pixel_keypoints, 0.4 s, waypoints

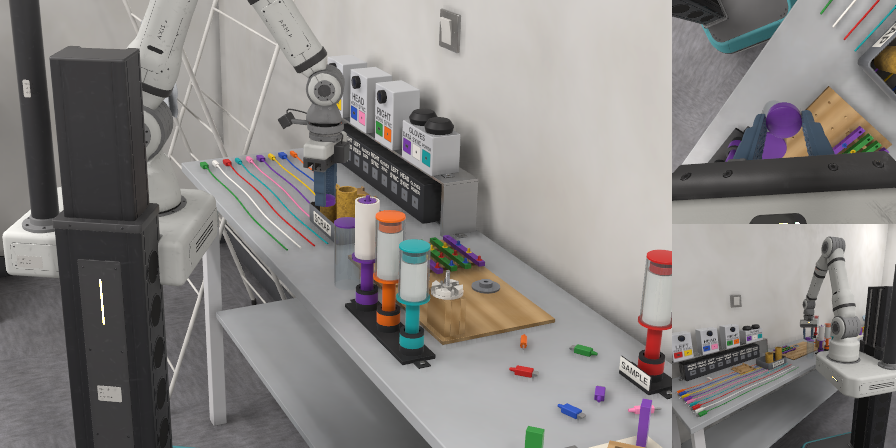R -21 -55 2199, 0 93 37, 38 -34 86, 39. Base. Camera 919, 0 -93 -36

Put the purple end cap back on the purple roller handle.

R528324428522424431531413428 B500500500
